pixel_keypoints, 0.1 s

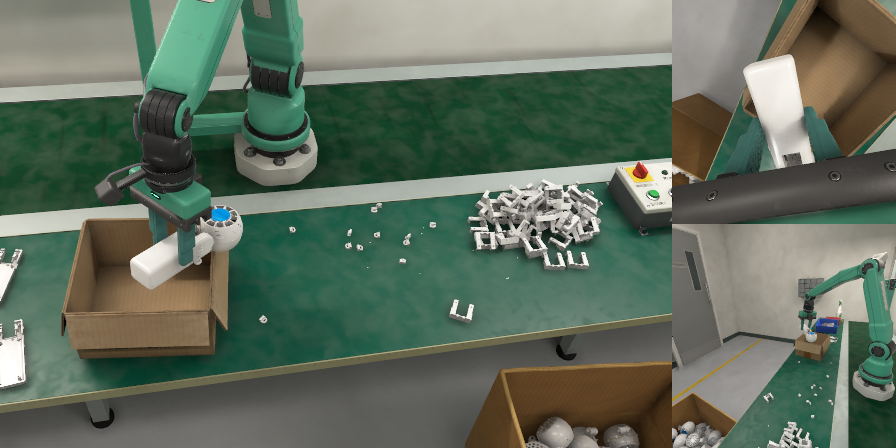R -234 34 976, -11 77 63, -79 -45 41, 42. Camera 952, 7 -68 -73

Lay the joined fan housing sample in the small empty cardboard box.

R288432507310536521293504520
